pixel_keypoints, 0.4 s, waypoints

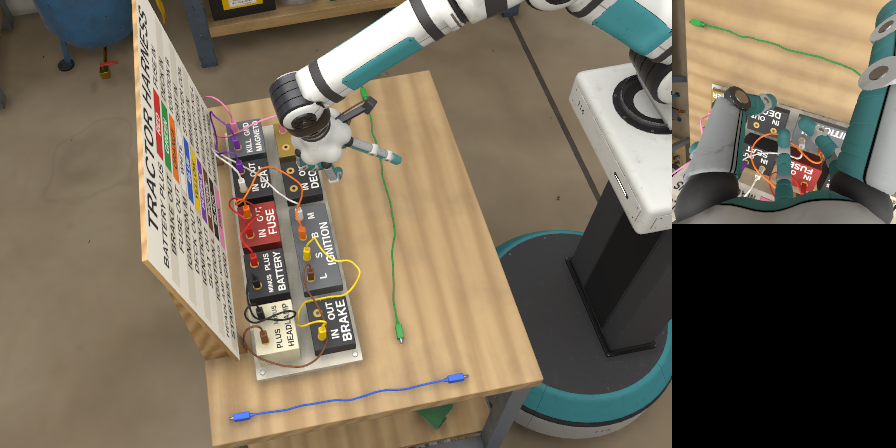R -1 -126 1297, 24 25 94, -46 88 -12, 39, tips 0 -28 147, 112 -36 129, 16 22 147, -16 22 146, -111 -37 130. Base. Camera 1171, -5 -55 -84

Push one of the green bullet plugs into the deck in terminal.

R509309590518303584515350589t500500499i500500500m500500500r500501500l499499498
